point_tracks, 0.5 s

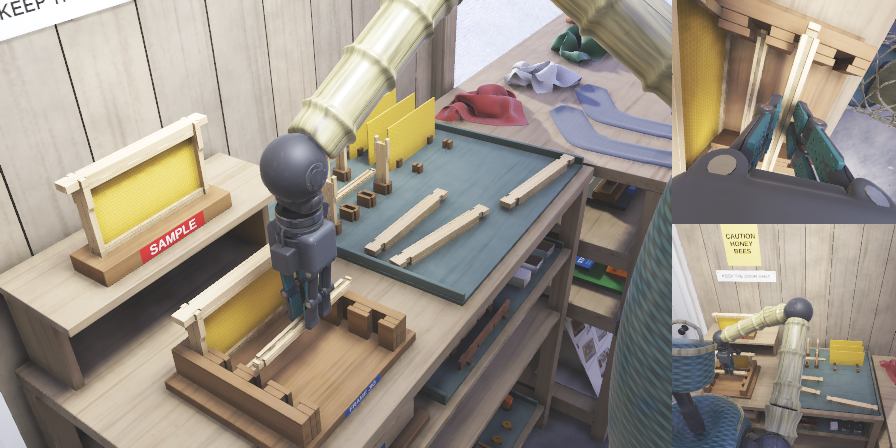R -39 120 973, 6 83 55, 80 29 -52, 18. Base. Camera 1614, -5 -84 -55
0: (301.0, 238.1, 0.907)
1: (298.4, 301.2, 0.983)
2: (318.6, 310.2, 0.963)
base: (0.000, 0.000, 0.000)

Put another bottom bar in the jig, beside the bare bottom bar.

0: (301.3, 251.1, 0.916)
1: (302.8, 315.0, 0.987)
2: (313.5, 319.9, 0.976)
